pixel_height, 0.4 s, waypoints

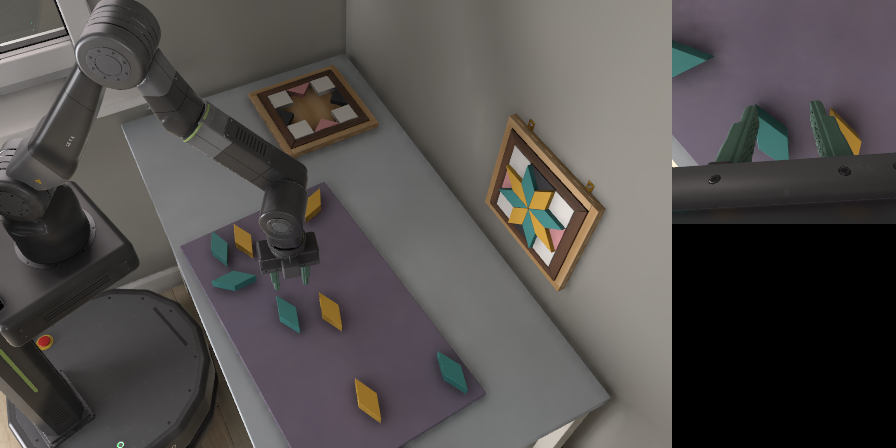R -92 1106 695, 0 100 0, 98 0 22, 46. Base. Camera 1169, 0 80 60, 100 0 0

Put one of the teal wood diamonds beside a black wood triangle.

R285303051499502500500 B500500500
